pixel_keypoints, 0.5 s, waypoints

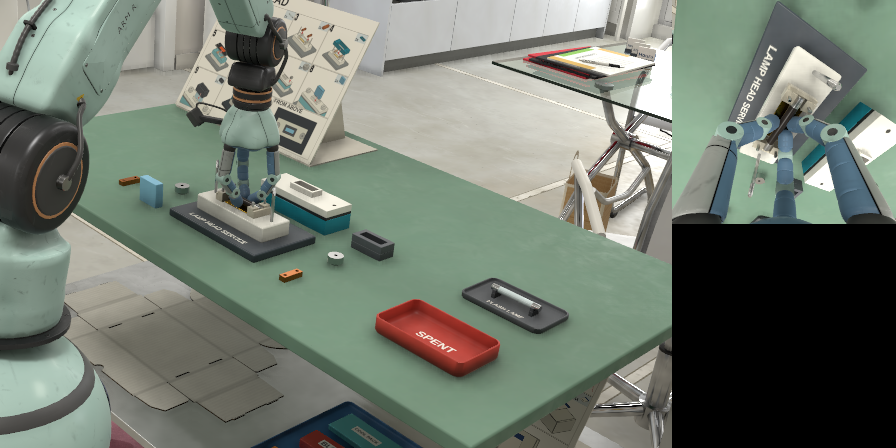R -143 -44 1552, -10 91 40, 70 -22 68, 9, tips 0 -15 147, 9 7 146, -9 7 145. Base. Camera 629, 10 -91 -40

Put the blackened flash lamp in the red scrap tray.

R415329495405441496415436493t500504498i497496498m503497498 B500500500
